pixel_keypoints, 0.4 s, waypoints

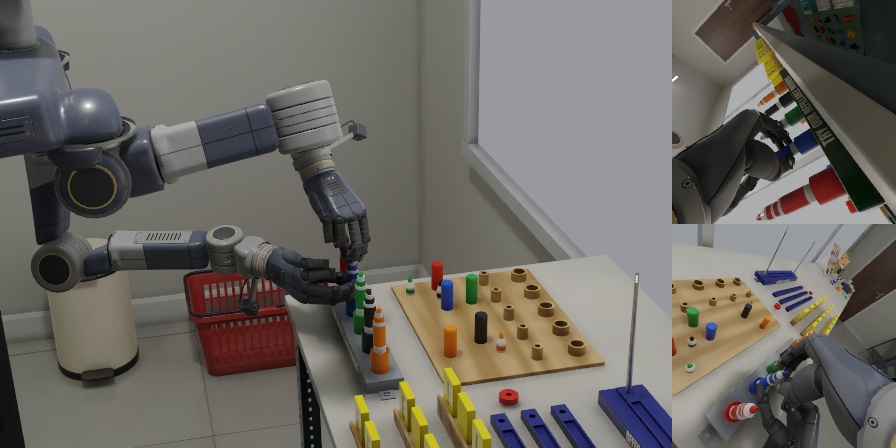R 24 48 1798, 9 91 40, 52 30 -80, 7, tips 13 35 123, 23 58 125, 6 56 125, -10 43 56, -22 42 51. L 24 100 1822, 100 -2 8, -8 -40 91, 12, tips 15 -34 124, 24 -61 125, 7 -61 125, -10 -43 56, -22 -41 51. Base. Camera 905, -4 -91 -41

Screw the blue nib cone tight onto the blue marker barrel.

R511441501508538501521546501t500497500i501503500m500504500r500500500l500500500 L442590500512584497514592503t502483494i498510497m499510496r500501500l501500500 B500500500
